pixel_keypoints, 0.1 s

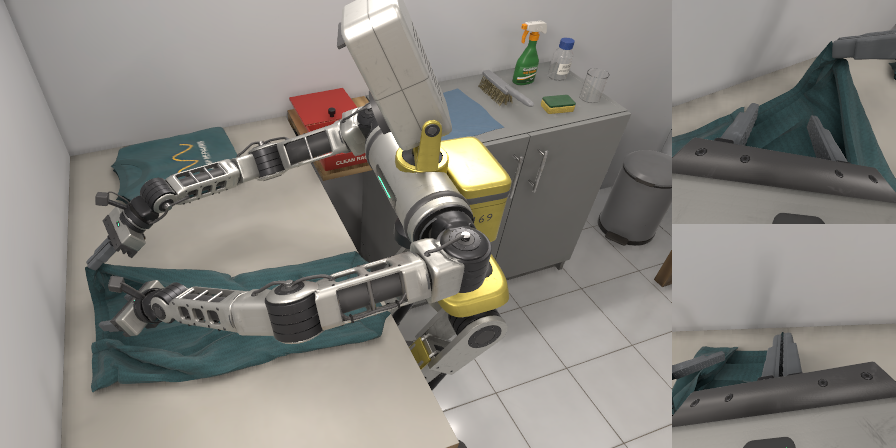R -533 85 1170, -70 71 7, -52 -57 63, 2. L -466 188 1136, -75 19 64, 40 -63 66, 69. Base. Camera 1748, -1 -73 -68

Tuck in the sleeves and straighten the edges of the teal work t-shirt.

R296499500260560502258552498 L311625508300607511270651514 B500500500
